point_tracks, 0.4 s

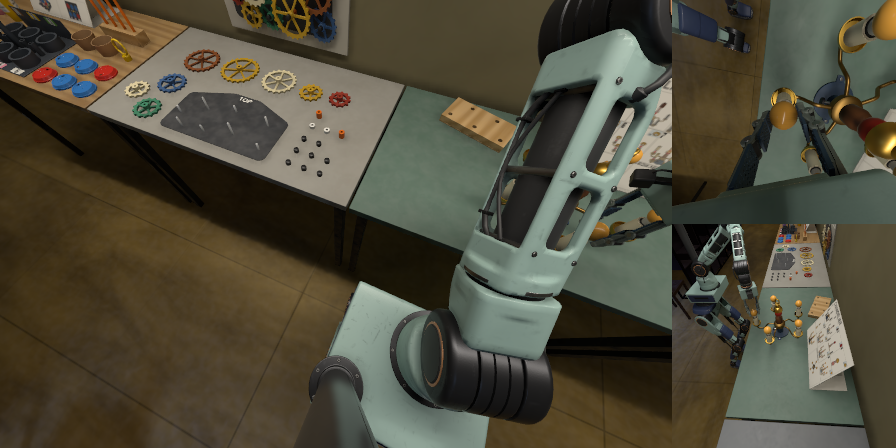R 584 13 549, 0 44 90, -4 -90 44, 42. Base. Camera 683, 0 -44 -90
0: (662.1, 200.9, 0.441)
1: (605.1, 241.8, 0.535)
2: (590.9, 216.3, 0.562)
base: (0.000, 0.000, 0.000)

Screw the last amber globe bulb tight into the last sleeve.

0: (661.8, 200.4, 0.441)
1: (606.1, 244.3, 0.533)
2: (588.7, 213.4, 0.566)
